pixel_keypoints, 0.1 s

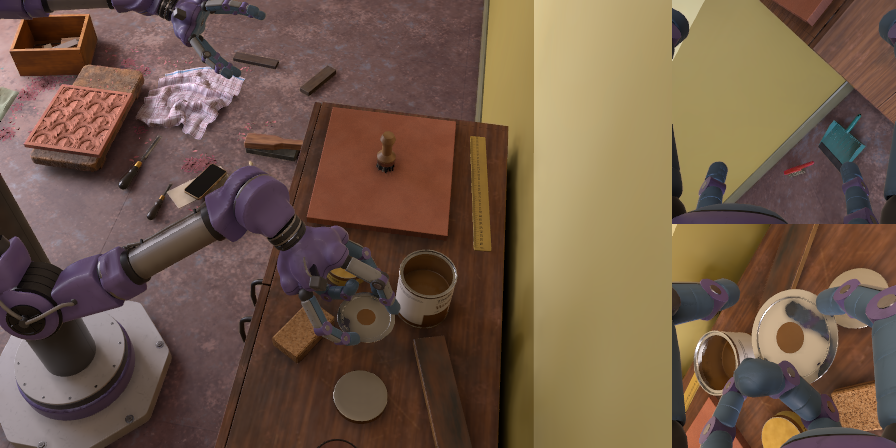R 45 143 1139, 63 67 39, -66 19 72, 19, tips 0 -64 179, 52 0 181, 0 -25 114, -51 0 181. L -228 -446 1680, 91 41 10, -29 79 -54, 195, tips 0 110 179, 110 0 179, 0 -110 179, -110 0 179. Camera 1960, 1 -61 -79

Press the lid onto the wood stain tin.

R502533519555595523541601519i489500498m500500500r511500497 L362197500391272500422188500
